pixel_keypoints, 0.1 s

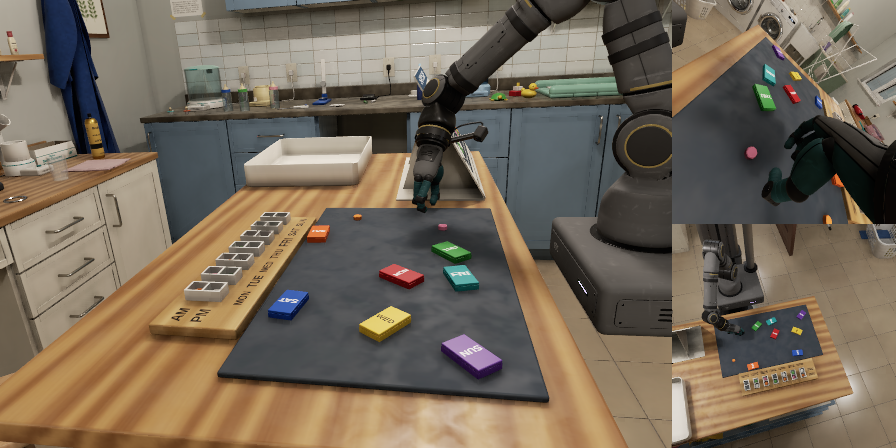R 167 -26 885, 5 94 35, -51 33 -80, 20, tips 14 17 91, 14 62 92, 5 37 62. Base. Camera 332, -6 -94 -34

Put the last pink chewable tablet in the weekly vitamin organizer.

R605395495607488492601497495t500500500i500500500m500500500 B500500500
